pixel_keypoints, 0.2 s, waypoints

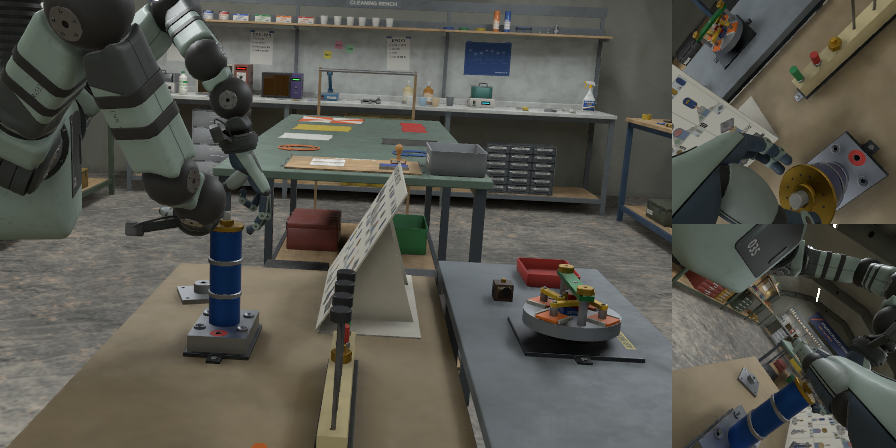R -226 39 1209, -13 76 64, -15 -65 74, 25, tips 46 87 62, 22 120 81, 4 128 85, -14 121 82. L -171 -9 1350, -48 87 14, -87 -45 -21, 51, tips 13 -8 105, 20 -71 105, 5 -71 106, -9 -34 56. Base. Camera 502, 4 -98 -21

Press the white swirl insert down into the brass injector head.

R352444500351550501351523499t500500500i500500500m500500500r500500500 L431397500377474500420507501t500506500i500495500m500496500r500500500 B500500500
